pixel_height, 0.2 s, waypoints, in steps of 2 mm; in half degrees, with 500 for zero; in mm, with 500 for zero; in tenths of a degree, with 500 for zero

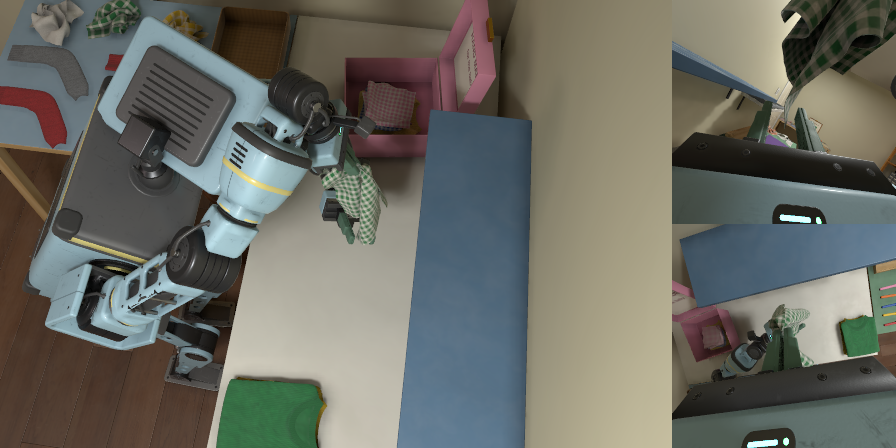R 20 1061 631, 40 91 -5, -13 1 -99, 3. L 39 1284 600, 24 -36 -90, -94 -31 -13, 33. Base. Camera 2399, -1 90 44, 100 1 0

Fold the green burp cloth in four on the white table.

R351165669500499500503 L360236557501500500491 B500500500
